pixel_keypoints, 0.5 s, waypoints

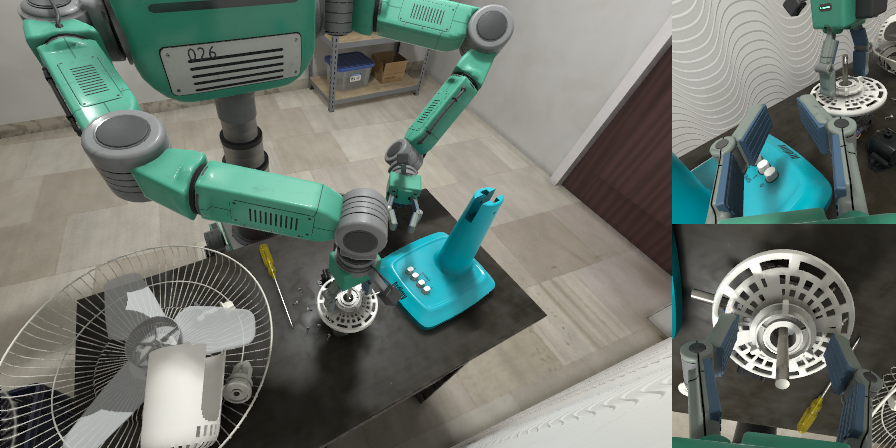R 24 139 617, -6 66 75, -88 33 -36, 70. L 140 2 672, -14 77 -62, -99 -15 4, 25. Base. Camera 649, 6 -66 -75

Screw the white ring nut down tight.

R518553499521595492502616507 B500500500
